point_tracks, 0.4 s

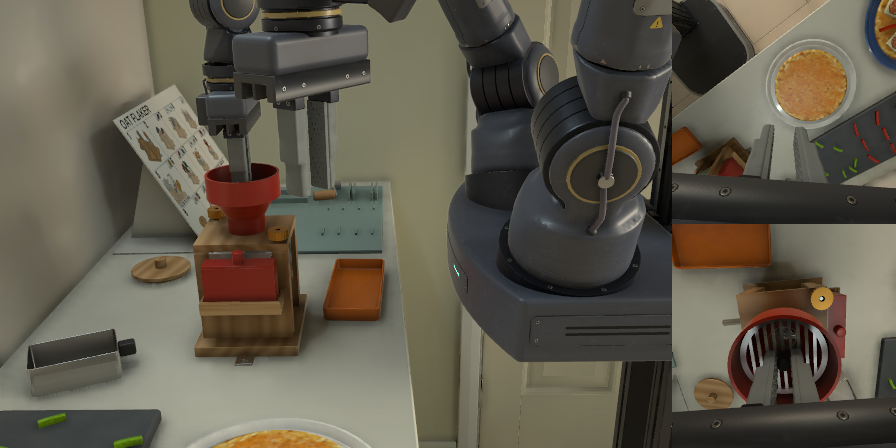R -122 -56 892, 5 94 35, -4 35 -94, 12. L -22 -40 583, 4 94 34, -67 28 -69, 19. Base. Camera 1304, -4 -94 -34
0: (232.1, 87.0, 0.851)
1: (243.2, 176.4, 0.907)
2: (238.9, 183.7, 0.877)
10: (301.6, 29.7, 0.542)
11: (293.1, 181.7, 0.569)
12: (325.0, 171.1, 0.596)
base: (0.000, 0.000, 0.000)

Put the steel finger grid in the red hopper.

0: (232.2, 86.9, 0.850)
1: (244.2, 174.8, 0.914)
2: (238.0, 185.4, 0.870)
10: (301.4, 29.8, 0.542)
11: (292.9, 181.8, 0.569)
12: (324.8, 171.2, 0.596)
